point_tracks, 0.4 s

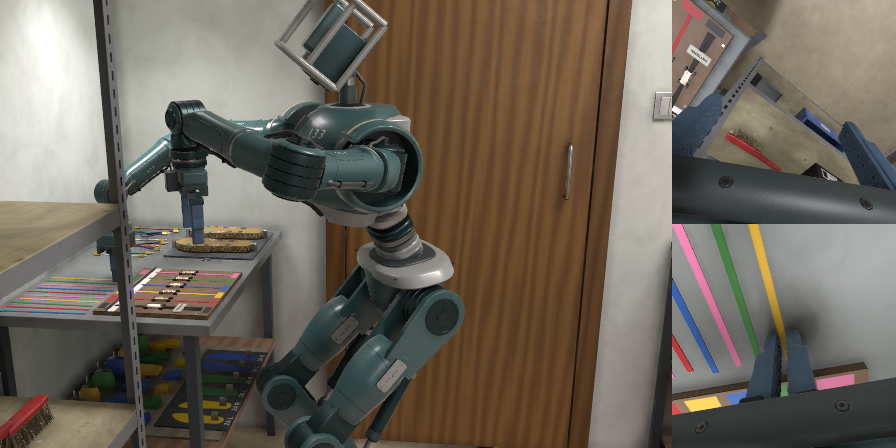R -535 128 1745, 1 97 26, 11 -25 96, 7. L -269 9 1335, 0 97 26, 34 24 -91, 110. Base. Camera 582, 0 -97 -26
0: (113.3, 227.9, 1.714)
1: (115.2, 276.8, 1.732)
2: (119.7, 273.2, 1.758)
10: (188.5, 165.0, 1.304)
11: (197.7, 236.9, 1.276)
12: (187.0, 219.8, 1.394)
base: (0.000, 0.000, 0.000)

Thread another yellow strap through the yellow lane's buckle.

0: (115.4, 216.6, 1.706)
1: (117.3, 265.9, 1.723)
2: (121.8, 262.4, 1.750)
10: (188.3, 165.1, 1.304)
11: (197.4, 237.0, 1.276)
12: (186.7, 219.9, 1.394)
